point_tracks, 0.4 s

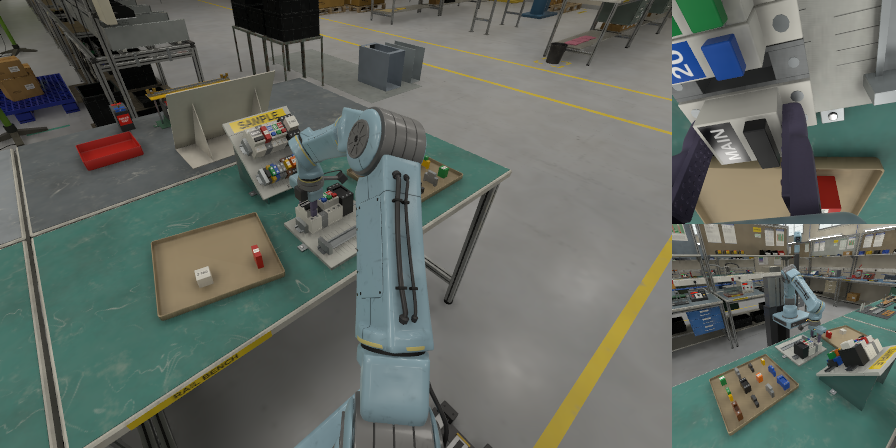R -66 -36 912, 0 75 66, 63 52 -58, 44. Base. Camera 653, 0 -75 -66
0: (309.2, 173.7, 0.832)
1: (305.0, 204.5, 0.930)
2: (318.5, 215.8, 0.893)
base: (0.000, 0.000, 0.000)

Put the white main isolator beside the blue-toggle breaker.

0: (309.5, 178.1, 0.840)
1: (306.1, 208.8, 0.936)
2: (317.8, 218.7, 0.904)
